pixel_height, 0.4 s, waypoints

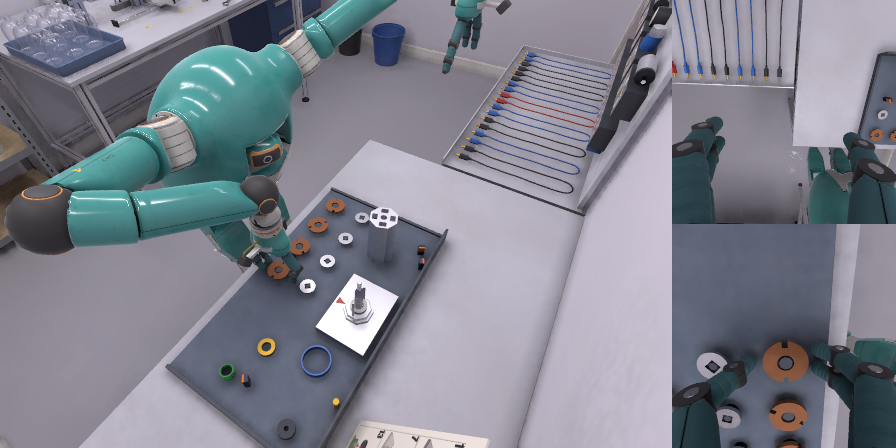R -144 703 476, 1 100 1, -84 0 54, 60, tips 0 -39 145, 12 38 146, -12 38 146. L 287 427 905, 0 100 0, -55 0 -83, 126, tips 0 75 145, 12 -74 147, -12 -74 147. Base. Camera 728, -2 76 65, 100 2 0

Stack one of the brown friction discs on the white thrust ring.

R278269026499501499483t500507500i500494500m500494500 B500500500
